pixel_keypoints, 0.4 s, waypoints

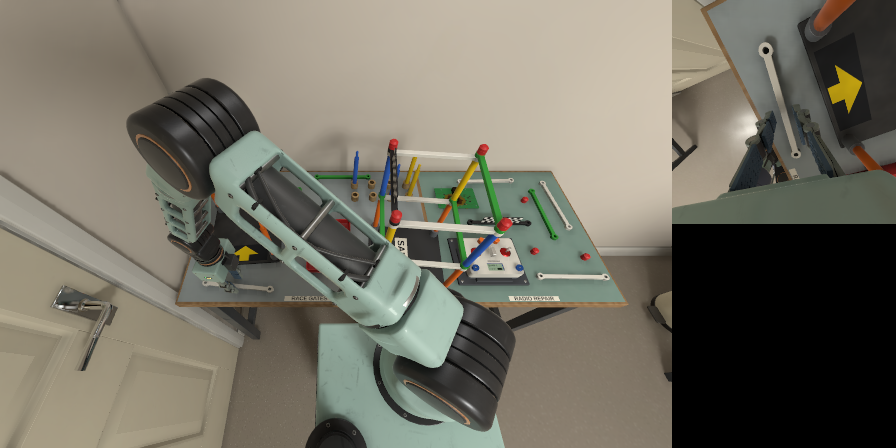R -299 170 801, 0 54 84, 10 -84 53, 32. Base. Head 0 57. Camera 808, 0 -54 -84

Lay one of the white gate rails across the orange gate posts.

R387564522399600520403576519 B500500500 E500499
